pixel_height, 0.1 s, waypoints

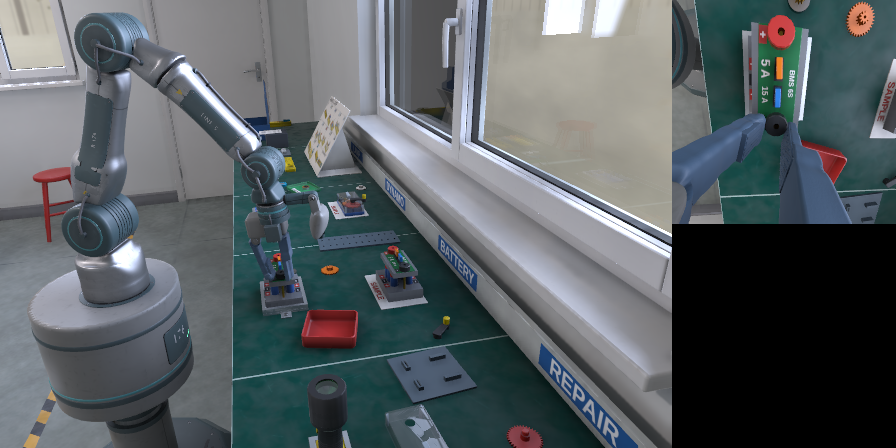R -139 531 983, 9 100 0, 99 -9 -5, 24. Base. Camera 629, -2 39 92, 100 5 0

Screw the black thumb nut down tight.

R281273098500559500495 B500499500
